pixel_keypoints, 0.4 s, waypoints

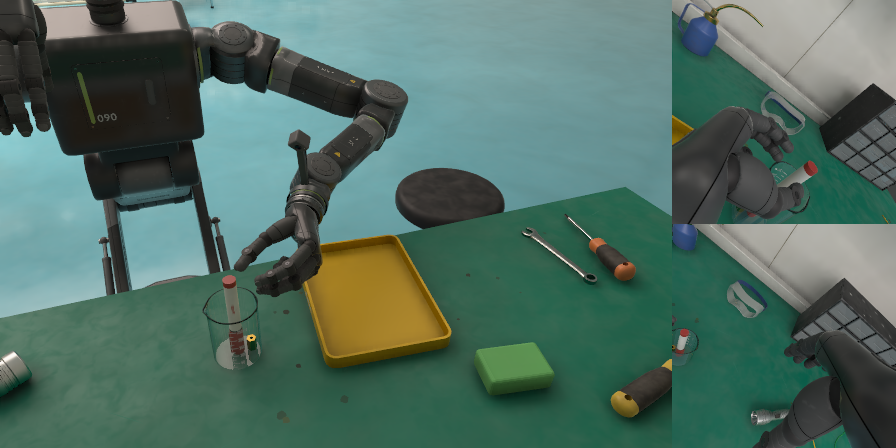R -329 -138 583, -2 82 58, 34 55 -77, 96, tips 15 -12 123, 21 106 124, 4 106 125, -13 107 122, -28 104 102. L -110 66 704, -74 53 -43, -66 -44 61, 33, tips 15 -23 124, 24 -72 125, 6 -70 125, -10 -40 66, -22 -39 60. Camera 588, 1 -82 -57

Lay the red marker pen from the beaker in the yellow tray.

R168145500211288500201345500 L470521490392576481412604485t500496499i500502500m500502499r500500499l501500499
